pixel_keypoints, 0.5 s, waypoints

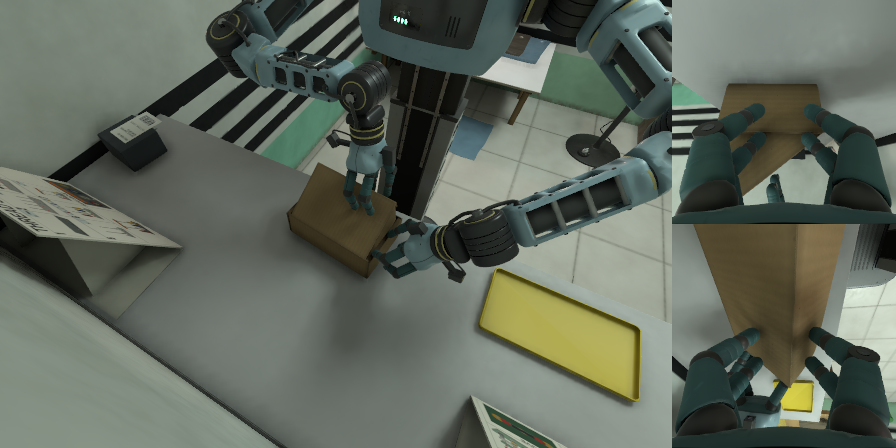R 72 -55 661, 12 73 67, 58 -60 55, 50, tips 19 -33 131, 19 33 132, -19 32 131, -19 -33 131. L 112 53 662, -50 15 85, -58 67 -46, 39, tips 19 28 131, 19 -28 131, -19 -29 131, -19 28 131. Base. Camera 653, -1 -57 -82

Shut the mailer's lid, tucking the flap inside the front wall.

R524394494522482504535458490t500499501i500494500m500500500r500500500 L595530513544557509560523513t500500500i500500500m500503501r500499500 B500500500
